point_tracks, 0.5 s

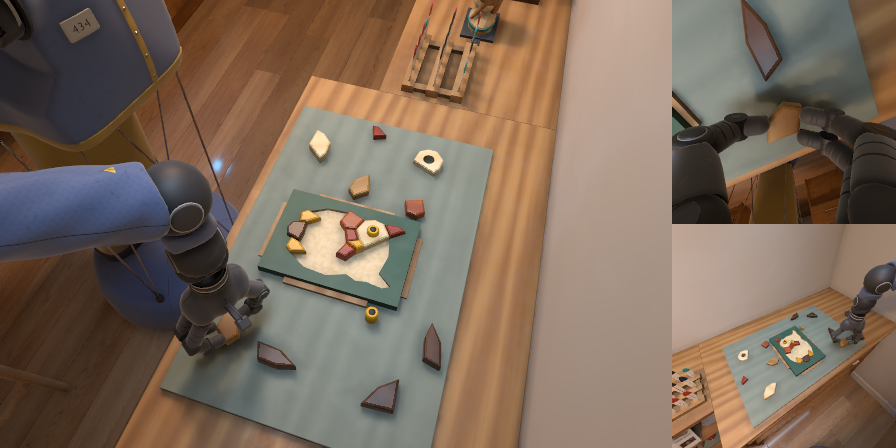R -186 179 901, -1 56 83, -78 52 -35, 33, tips 0 -29 159, 15 27 160, -15 27 160. Base. Camera 893, 0 -56 -83
0: (215.8, 294.9, 0.801)
1: (241.4, 316.2, 0.910)
2: (215.3, 334.2, 0.891)
3: (0.000, -0.029, 0.159)
4: (0.015, 0.027, 0.160)
5: (-0.015, 0.027, 0.160)
base: (0.000, 0.000, 0.000)

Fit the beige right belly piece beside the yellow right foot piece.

0: (228.3, 271.8, 0.793)
1: (250.5, 301.6, 0.896)
2: (228.3, 307.6, 0.889)
3: (0.000, -0.023, 0.156)
4: (0.015, 0.022, 0.158)
5: (-0.015, 0.021, 0.157)
